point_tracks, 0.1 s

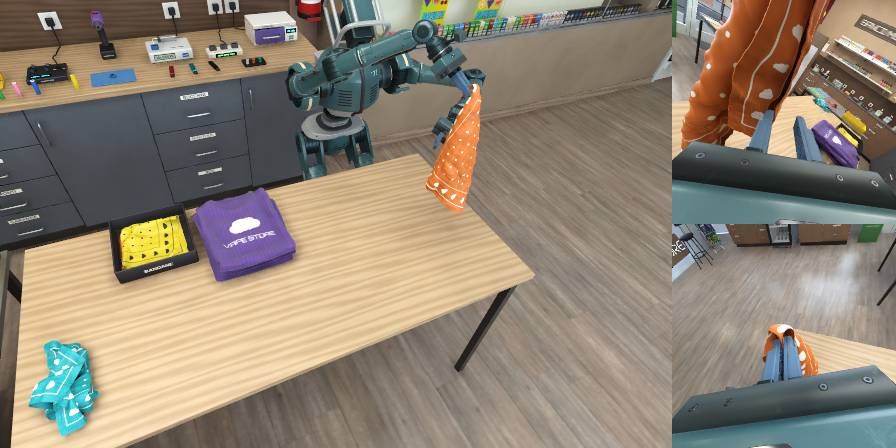R 381 -381 1166, 61 78 9, -60 54 -59, 3. L 358 -257 1383, -46 71 -54, -85 -53 3, 29. Base. Camera 1102, 6 -69 -72
0: (442.9, 56.1, 1.155)
1: (469.1, 89.0, 1.173)
2: (465.9, 91.8, 1.160)
10: (450.7, 127.2, 1.448)
11: (433.8, 143.9, 1.384)
12: (446.2, 151.4, 1.383)
base: (0.000, 0.000, 0.000)

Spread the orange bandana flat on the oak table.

0: (442.9, 56.1, 1.155)
1: (469.0, 89.1, 1.172)
2: (466.1, 91.6, 1.160)
10: (450.1, 128.4, 1.444)
11: (433.1, 145.2, 1.381)
12: (445.6, 152.6, 1.379)
